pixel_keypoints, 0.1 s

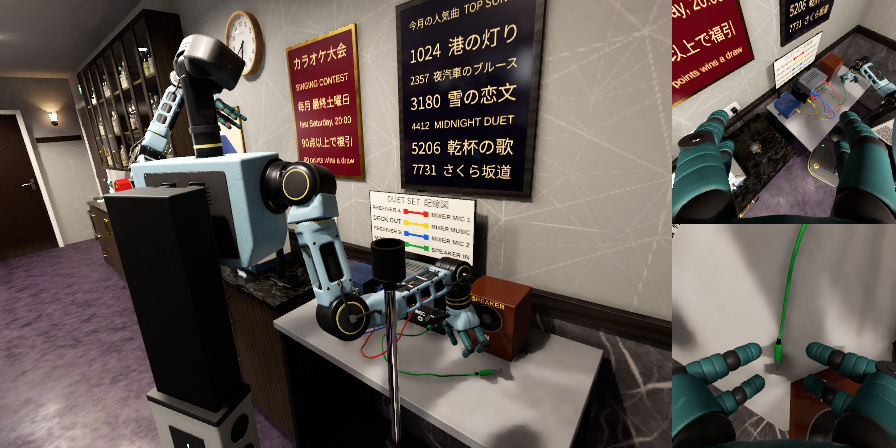R 337 325 865, 24 95 22, -15 -19 97, 39, tips 19 -27 112, 19 27 112, -19 27 112, -19 -27 112. L -358 -366 1209, 80 57 18, 1 28 -96, 112, tips 19 66 131, 19 -66 131, -19 -66 131, -19 66 131. Base. Camera 651, -8 -96 -28

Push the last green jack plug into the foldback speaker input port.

R636641491641715494629689502t500500500i500500500m500500500r500500500 L371315500395346499405347499 B500500500
